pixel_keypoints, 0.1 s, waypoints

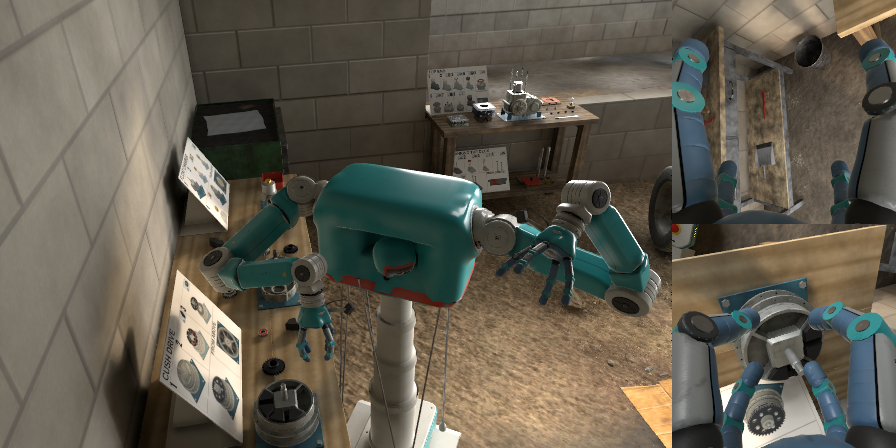R -46 316 1308, 8 98 20, -70 20 -68, 52, tips 0 -33 123, 33 0 123, 0 33 123, -34 0 124. L 385 120 1042, -56 82 -13, -60 -29 75, 126, tips 0 73 123, 73 0 123, 0 -73 123, -73 0 123. Base. Camera 1161, -3 -85 -52

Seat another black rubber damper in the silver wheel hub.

R486602535500662529481674536i500500500m500500500r500500500 L724515500663570500727611500r500500500 B500500500
